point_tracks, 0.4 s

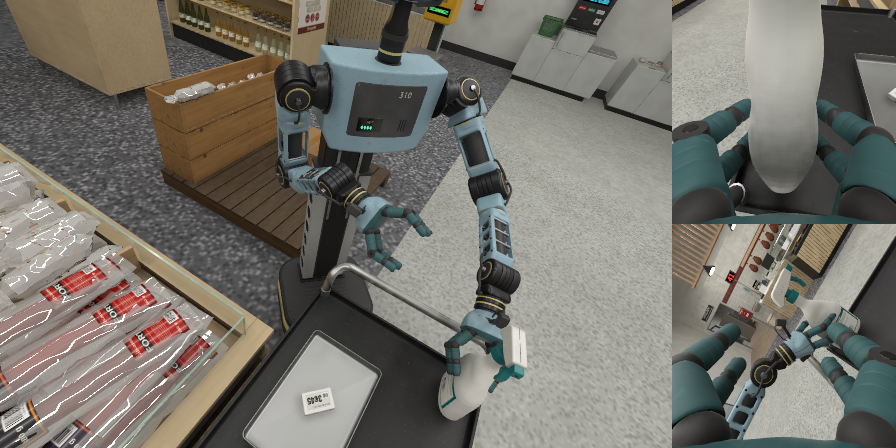R 145 49 644, 65 66 -38, -59 75 30, 77, tips 19 -46 131, 19 47 131, -19 45 131, -19 -46 131. L 272 308 647, -41 86 -31, -91 -38 16, 48, tips 19 32 130, 19 -33 131, -19 -33 131, -19 32 131. Camera 815, 16 -71 -69
0: (366.0, 209.0, 0.690)
1: (422.9, 229.2, 0.630)
2: (391.6, 264.3, 0.659)
3: (0.019, -0.046, 0.131)
4: (0.019, 0.047, 0.131)
5: (-0.019, 0.045, 0.131)
6: (-0.019, -0.046, 0.131)
10: (485.0, 318.8, 0.684)
11: (452.9, 367.4, 0.652)
12: (486.0, 382.9, 0.641)
13: (0.019, 0.032, 0.130)
14: (0.019, -0.033, 0.131)
15: (-0.019, -0.033, 0.131)
16: (-0.019, 0.032, 0.131)

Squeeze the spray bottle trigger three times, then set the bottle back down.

0: (366.0, 208.8, 0.690)
1: (422.8, 229.0, 0.630)
2: (391.6, 264.0, 0.659)
10: (480.6, 322.2, 0.697)
11: (452.9, 372.1, 0.663)
12: (478.4, 383.7, 0.654)
13: (0.019, 0.004, 0.122)
14: (0.019, 0.008, 0.114)
15: (-0.019, 0.010, 0.112)
16: (-0.019, -0.008, 0.114)
